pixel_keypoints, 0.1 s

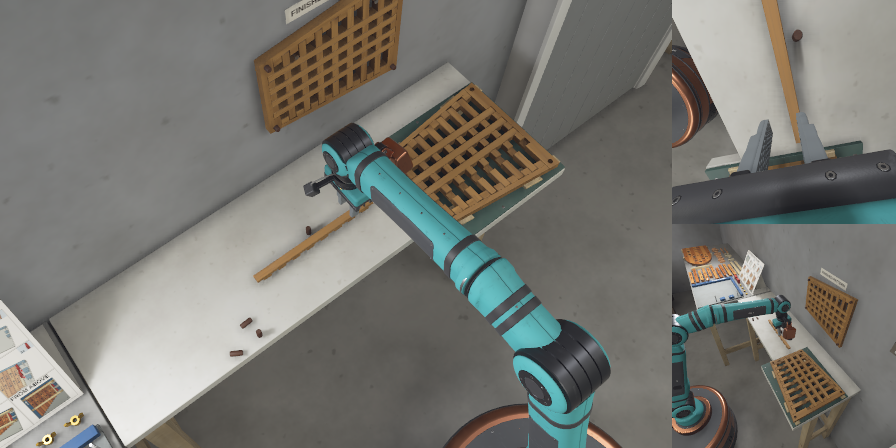R 28 -42 1514, 2 45 89, -61 -70 37, 30. Camera 1419, -1 -46 -89

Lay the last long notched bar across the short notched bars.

R487448500495500500483477500
